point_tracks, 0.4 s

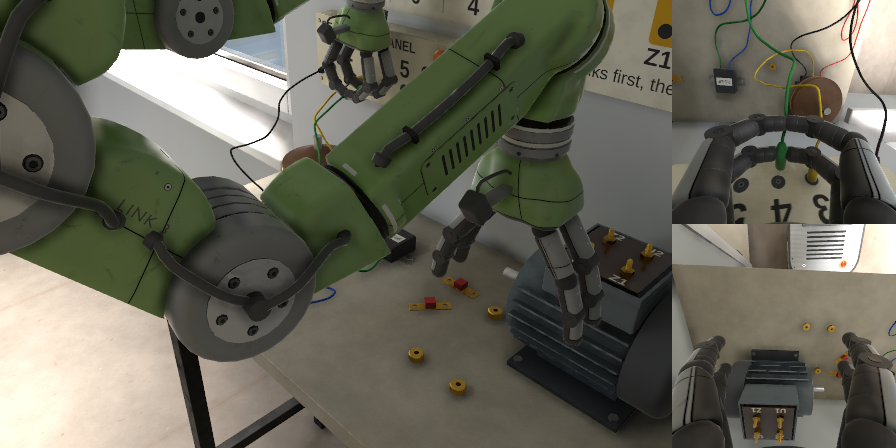R 172 62 602, 3 85 52, -70 -35 62, 126, tips 18 -74 147, 18 74 147, -18 74 147, -18 -74 147. L 31 -208 1005, -8 79 61, -69 -48 53, 0, tips 19 6 130, 18 -4 130, -18 -14 129, -18 9 129. Base. Camera 577, -3 -85 -52
0: (527.1, 177.1, 0.540)
1: (581.2, 320.0, 0.557)
2: (449.7, 257.5, 0.647)
3: (0.018, -0.074, 0.147)
4: (0.018, 0.074, 0.147)
5: (-0.018, 0.074, 0.147)
6: (-0.018, -0.074, 0.147)
10: (361.6, 23.5, 0.932)
11: (349.3, 93.5, 1.011)
12: (358.0, 98.0, 1.000)
13: (0.019, 0.006, 0.130)
14: (0.018, -0.004, 0.130)
15: (-0.018, -0.014, 0.129)
16: (-0.018, 0.009, 0.129)
base: (0.000, 0.000, 0.000)

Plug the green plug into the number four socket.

0: (527.0, 177.1, 0.540)
1: (581.2, 319.9, 0.557)
2: (449.7, 257.5, 0.647)
10: (369.7, 23.6, 0.943)
11: (356.5, 92.9, 1.021)
12: (365.0, 97.5, 1.010)
13: (0.019, -0.006, 0.121)
14: (0.018, 0.015, 0.116)
15: (-0.018, 0.005, 0.118)
16: (-0.018, -0.009, 0.117)
base: (0.000, 0.000, -0.001)
